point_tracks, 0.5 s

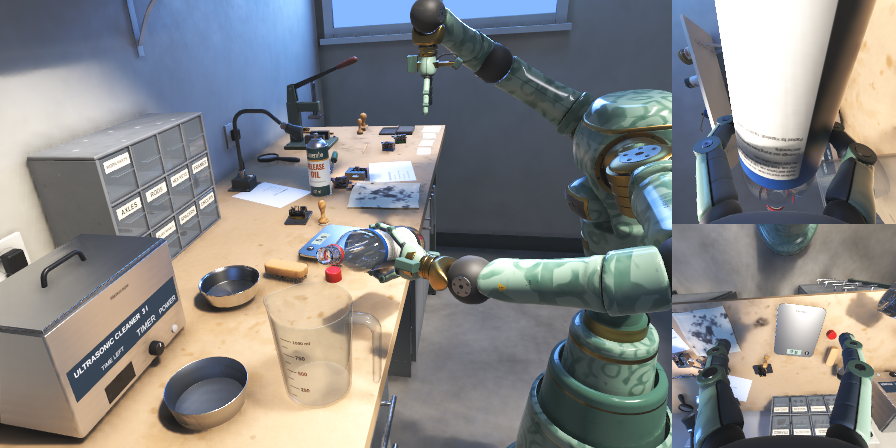R 188 -242 997, 8 91 41, -25 41 -87, 83, tips 0 -50 96, 0 49 97. L 56 40 777, -76 -21 61, -14 98 17, 57, tips 0 34 97, 0 -34 97. Camera 519, -7 -91 -41
0: (426.8, 42.6, 0.948)
1: (428.9, 100.0, 1.042)
2: (424.4, 110.1, 0.952)
3: (0.000, -0.050, 0.096)
4: (0.000, 0.049, 0.097)
10: (437.0, 268.6, 0.703)
11: (366.6, 271.3, 0.783)
12: (373.8, 224.9, 0.770)
13: (0.000, 0.034, 0.097)
14: (0.000, -0.034, 0.097)

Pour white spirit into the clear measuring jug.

0: (426.9, 42.6, 0.948)
1: (428.9, 100.0, 1.042)
2: (424.4, 110.1, 0.952)
10: (439.0, 269.3, 0.702)
11: (369.2, 267.4, 0.781)
12: (374.0, 230.1, 0.768)
13: (0.000, -0.007, 0.081)
14: (0.000, 0.019, 0.065)
